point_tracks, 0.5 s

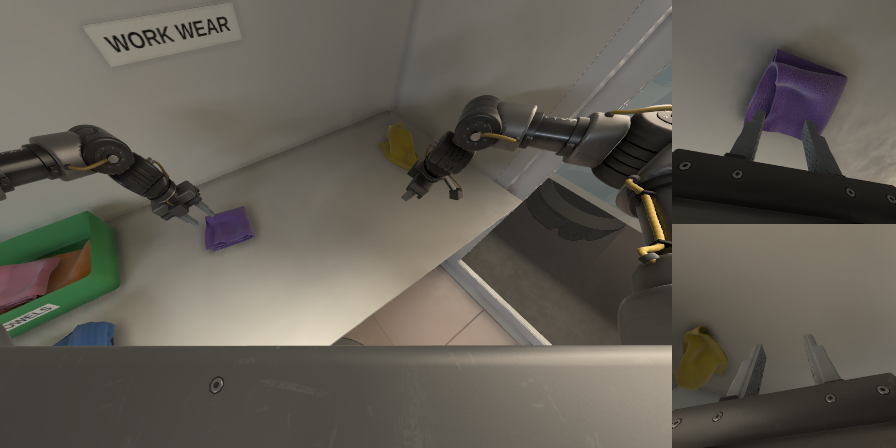R 231 -103 696, -12 26 96, -59 76 -28, 46. L -414 -20 694, 21 46 86, 84 -53 7, 44. Base. Head 0 56. Camera 664, 0 -56 -83
0: (429.6, 171.2, 0.581)
1: (414.6, 182.2, 0.705)
2: (404.2, 197.4, 0.687)
10: (168.2, 194.5, 0.591)
11: (210.6, 211.0, 0.697)
12: (192.2, 222.0, 0.692)
base: (0.000, 0.000, 0.000)
head: (-0.001, 0.977)

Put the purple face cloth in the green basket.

0: (429.8, 171.2, 0.581)
1: (414.7, 182.2, 0.705)
2: (404.2, 197.4, 0.687)
10: (205.8, 184.4, 0.616)
11: (232.5, 208.2, 0.723)
12: (211.5, 214.9, 0.705)
